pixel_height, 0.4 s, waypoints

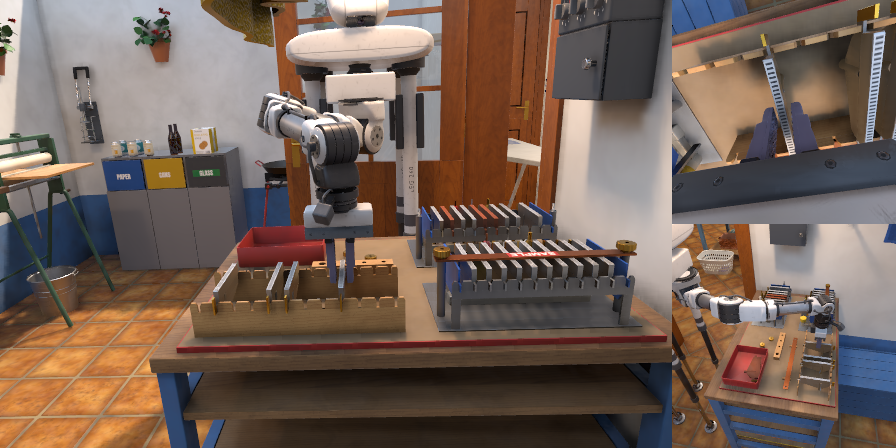R -6 303 709, 0 100 0, -100 0 3, 18. Base. Camera 391, -1 29 96, 100 5 0

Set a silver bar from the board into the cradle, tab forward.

R340267100500500500482 B500500500
